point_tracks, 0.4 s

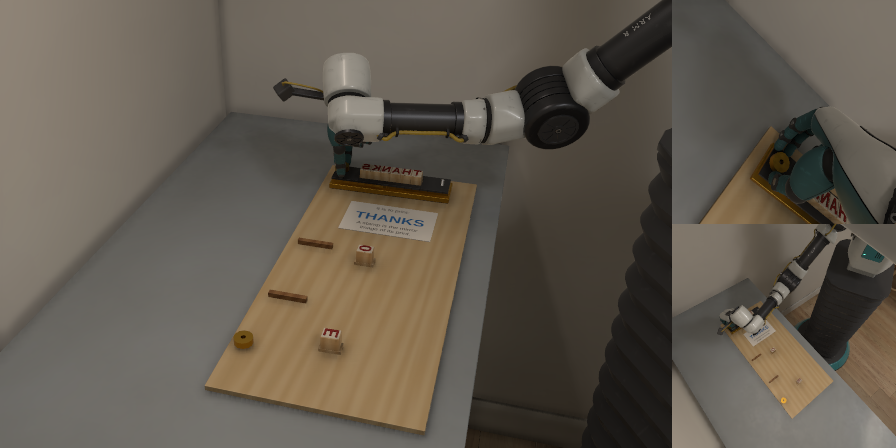R 10 -108 1317, -1 85 53, 10 -53 84, 26, tips 14 26 124, 23 66 125, 6 67 126, -10 42 56, -22 42 51. Base. Camera 654, 1 -85 -53
0: (341.7, 99.4, 1.253)
1: (339.2, 168.5, 1.298)
2: (341.7, 156.6, 1.337)
3: (0.014, 0.026, 0.124)
4: (0.023, 0.066, 0.125)
5: (0.006, 0.067, 0.126)
6: (-0.010, 0.042, 0.056)
7: (-0.022, 0.042, 0.051)
base: (0.000, 0.000, 0.000)

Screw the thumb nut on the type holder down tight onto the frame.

0: (342.3, 99.4, 1.253)
1: (350.1, 167.1, 1.302)
2: (332.3, 157.8, 1.331)
3: (0.015, 0.026, 0.124)
4: (0.023, 0.067, 0.125)
5: (0.006, 0.069, 0.125)
6: (-0.010, 0.040, 0.064)
7: (-0.022, 0.040, 0.055)
